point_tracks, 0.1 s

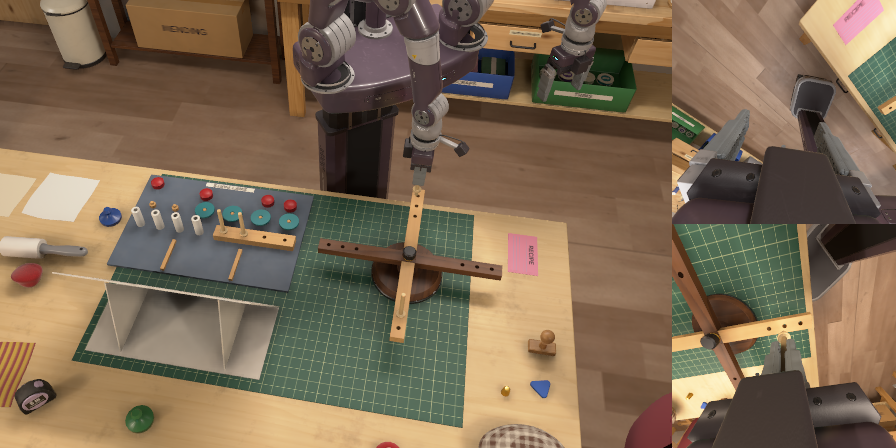R 205 -114 1525, 0 62 79, 19 -77 61, 9. L 559 -337 1539, 1 62 78, -91 33 -25, 94. Base. Camera 1311, -1 -62 -78
0: (423.7, 141.9, 1.431)
1: (417.5, 181.2, 1.517)
2: (418.7, 172.7, 1.534)
10: (573.3, 47.2, 1.445)
11: (540.1, 94.1, 1.525)
12: (577.5, 81.6, 1.554)
base: (0.000, 0.000, 0.000)

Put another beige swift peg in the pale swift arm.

0: (423.7, 143.9, 1.436)
1: (417.7, 181.7, 1.524)
2: (418.6, 175.8, 1.536)
10: (573.2, 47.1, 1.445)
11: (540.1, 94.1, 1.525)
12: (577.4, 81.6, 1.554)
